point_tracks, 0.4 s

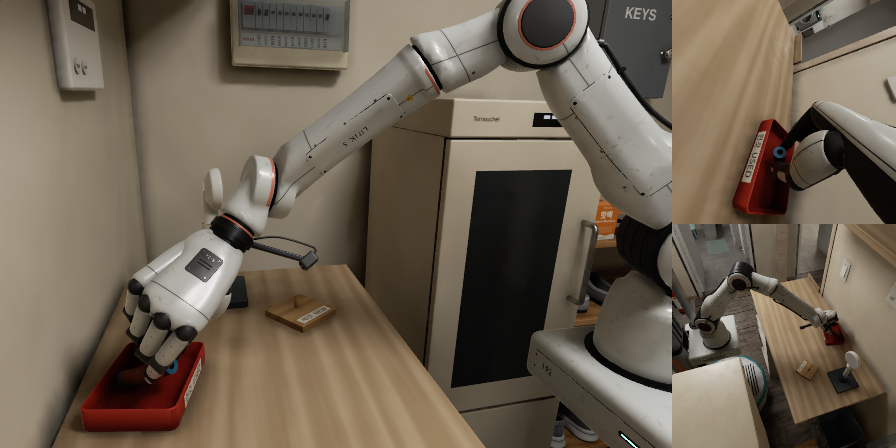R -244 196 614, -52 78 34, -19 28 -94, 6, tips 23 46 176, 23 83 178, 9 64 89, -14 61 79, -31 59 72. Base. Camera 419, 3 -96 -28
0: (195.3, 301.5, 0.573)
1: (164.9, 358.6, 0.626)
2: (154.1, 369.5, 0.601)
3: (0.023, 0.046, 0.176)
4: (0.023, 0.083, 0.178)
5: (0.009, 0.064, 0.089)
6: (-0.014, 0.061, 0.079)
7: (-0.031, 0.059, 0.072)
base: (0.000, 0.000, 0.000)

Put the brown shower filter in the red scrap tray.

0: (199.9, 319.6, 0.580)
1: (167.9, 375.7, 0.630)
2: (160.0, 384.4, 0.611)
3: (0.026, 0.068, 0.169)
4: (0.026, 0.063, 0.170)
7: (-0.030, 0.059, 0.072)
